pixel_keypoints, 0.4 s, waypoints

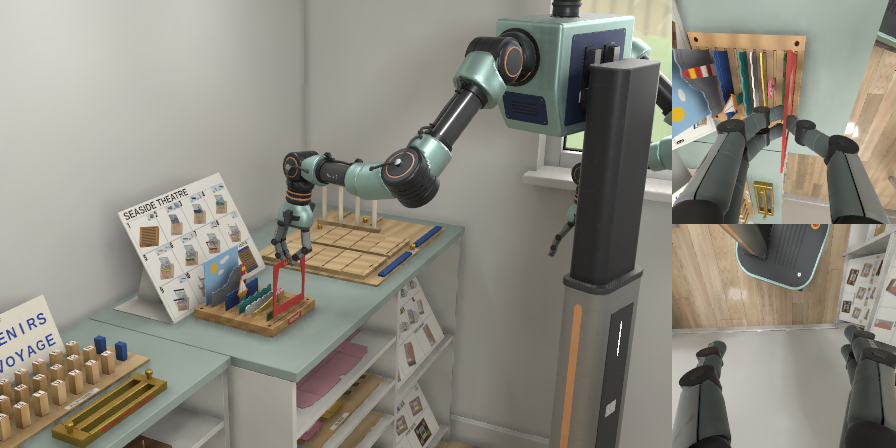R 675 84 2286, 0 95 32, -89 -15 42, 126, tips 0 -75 146, 12 74 147, -12 74 147. L -112 84 1984, -15 93 33, 86 29 -41, 0, tips 0 9 144, 12 -5 146, -12 -5 146. Base. Camera 882, 0 -95 -32

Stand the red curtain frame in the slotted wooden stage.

R745482500768550500715537500t500500500i500500500m500500500 L460487502456559502449555502t500473483i500523487m500523487 B500500500
